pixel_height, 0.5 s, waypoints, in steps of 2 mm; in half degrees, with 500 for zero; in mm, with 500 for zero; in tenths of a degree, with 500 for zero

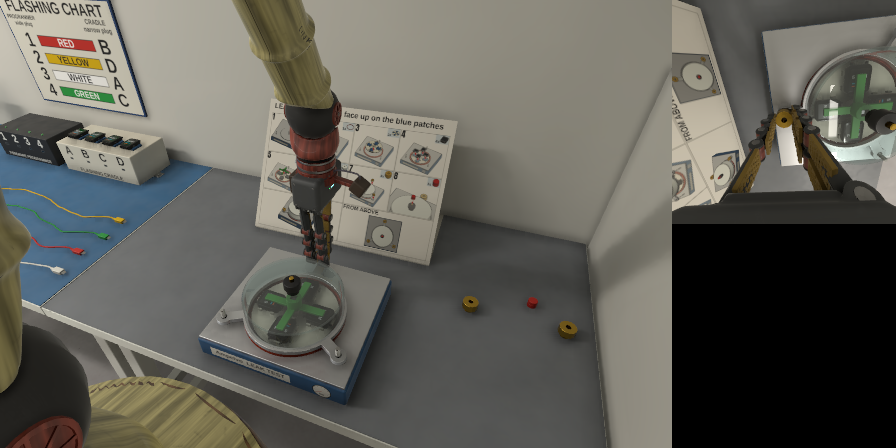R -40 520 589, 0 100 0, -43 0 -90, 25. Base. Camera 1393, -2 61 79, 100 3 0

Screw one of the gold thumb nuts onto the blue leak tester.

R321249436501633500475 B500500500
